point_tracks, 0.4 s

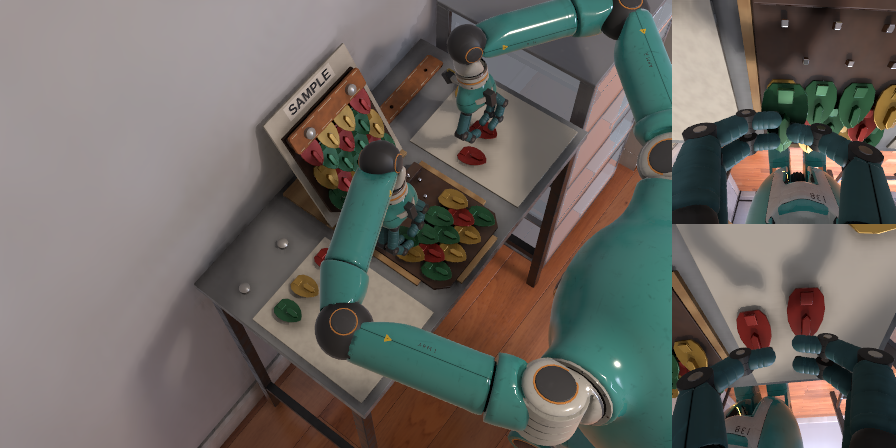R 295 -186 1752, 25 59 77, 70 -66 28, 15, tips 0 -16 129, 12 15 131, -12 15 131. L 139 30 1647, 27 58 77, 64 -71 31, 4, tips 0 11 129, 12 -11 130, -12 -11 130. Base. Camera 1546, -9 -46 -88
0: (474.0, 88.3, 1.660)
1: (476.1, 136.1, 1.747)
2: (487.3, 125.2, 1.757)
3: (0.000, -0.016, 0.129)
4: (0.012, 0.015, 0.131)
5: (-0.012, 0.015, 0.131)
10: (394.4, 200.9, 1.555)
11: (412.4, 234.3, 1.651)
12: (404.5, 243.6, 1.643)
13: (0.000, 0.011, 0.129)
14: (0.012, -0.011, 0.130)
15: (-0.012, -0.011, 0.130)
base: (0.000, 0.000, 0.000)

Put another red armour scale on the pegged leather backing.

0: (478.3, 81.0, 1.682)
1: (479.7, 128.3, 1.770)
2: (491.0, 117.7, 1.779)
3: (0.000, -0.017, 0.129)
10: (395.6, 192.2, 1.575)
11: (412.4, 226.0, 1.671)
12: (406.1, 233.5, 1.665)
13: (0.000, 0.000, 0.121)
14: (0.012, 0.000, 0.124)
15: (-0.012, -0.001, 0.125)
